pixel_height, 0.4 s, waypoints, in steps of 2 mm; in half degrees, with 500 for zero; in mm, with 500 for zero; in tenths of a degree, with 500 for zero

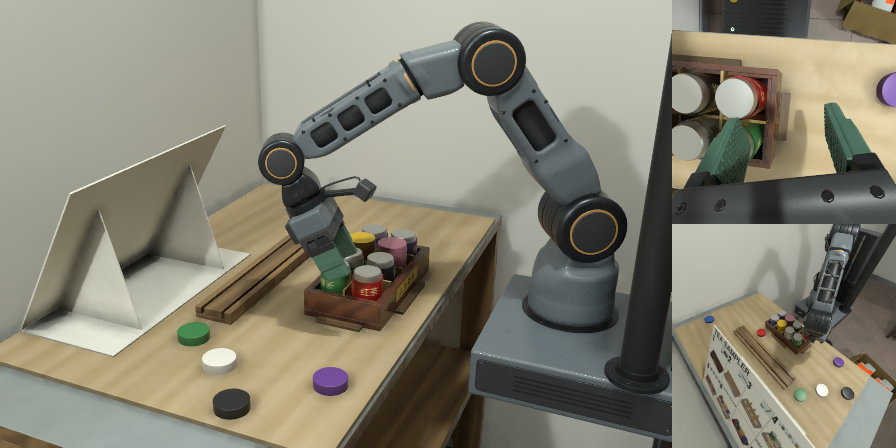R 5 509 1099, 47 88 -7, -17 1 -99, 70. Base. Camera 1444, 0 38 93, 100 0 0

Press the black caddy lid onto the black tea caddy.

R285308457501545506500 B500500500
